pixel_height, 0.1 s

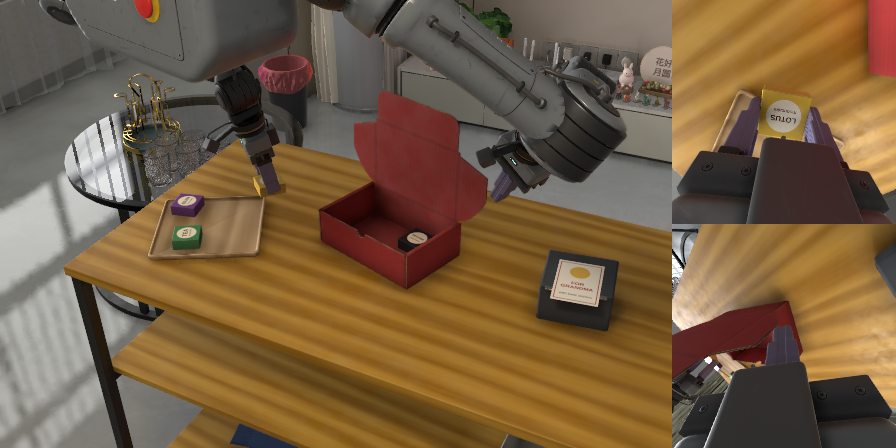R 257 757 1249, -24 88 40, 52 47 -72, 0. L -175 845 1480, 20 98 7, 33 0 -95, 53. Base. Camera 933, -2 54 84, 100 4 0

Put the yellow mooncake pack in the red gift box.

R499192176500500500501 L292173099500481500497 B500500500
